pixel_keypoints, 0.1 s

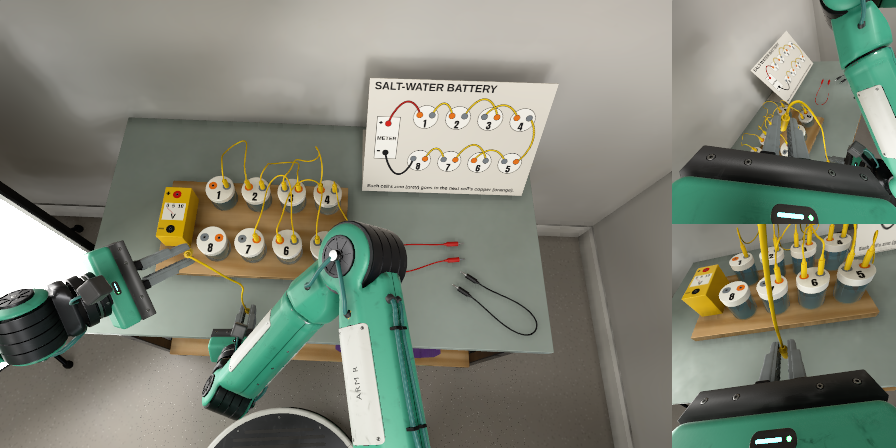R -190 188 960, -1 -53 85, 100 1 1, 11. L -232 48 674, 68 -37 63, 34 93 16, 10. Base. Camera 1062, 1 -38 -93

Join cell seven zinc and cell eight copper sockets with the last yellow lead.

R401688490405624492415624491 L266593515347549512343530515
